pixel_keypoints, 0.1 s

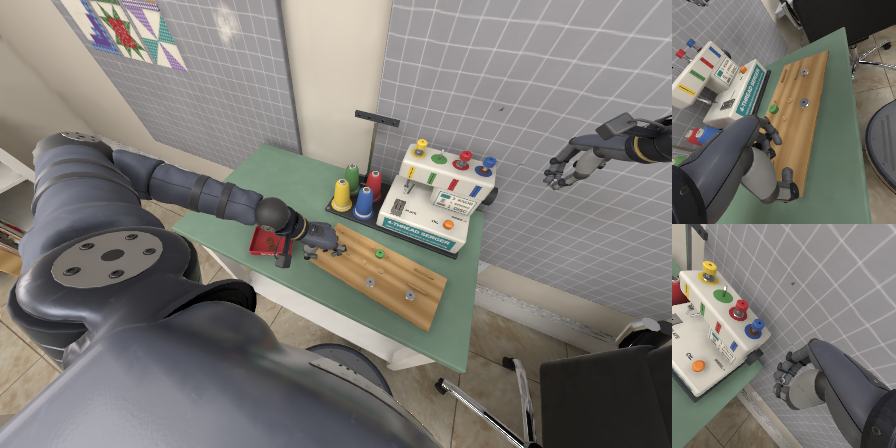R 477 -93 485, 0 59 81, 13 -80 58, 3, tips 15 37 124, 24 55 125, 6 55 125, -10 43 56, -22 42 51. L -33 94 638, -1 58 81, -99 11 -9, 23, tips 16 -21 106, 17 -73 107, 6 -44 74, -10 -40 65, -22 -39 60. Base. Head 32 54. Camera 627, 0 -58 -81

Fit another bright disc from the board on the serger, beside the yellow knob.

R772358500719439504716431496t500508497i499497499m500495498r499499501l501500501 L506523481495558483513554484t500500500i500500500m500500500r500500501l500500499 B500500500 E499500
